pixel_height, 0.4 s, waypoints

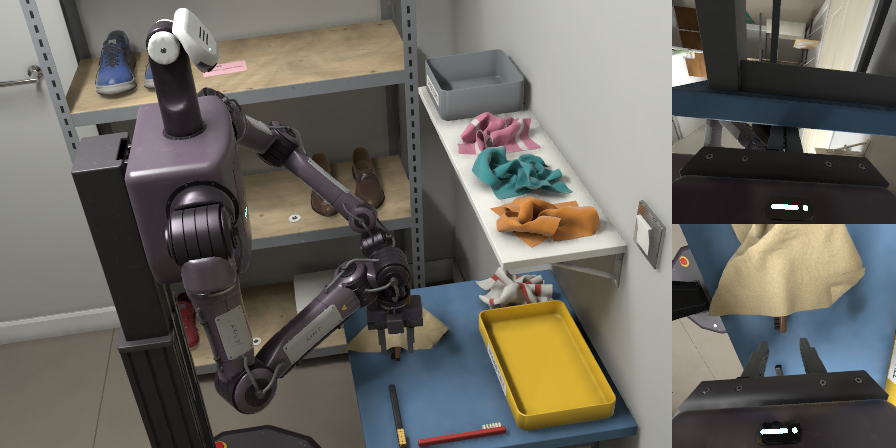R 22 1155 1201, 1 100 0, 100 -1 -1, 44. L 13 1189 1406, 10 0 -100, 100 1 10, 2. Base. Camera 1207, -5 57 82, 100 9 0

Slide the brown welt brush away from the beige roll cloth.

R395345041501502500496 L387295018499499499502 B500500500
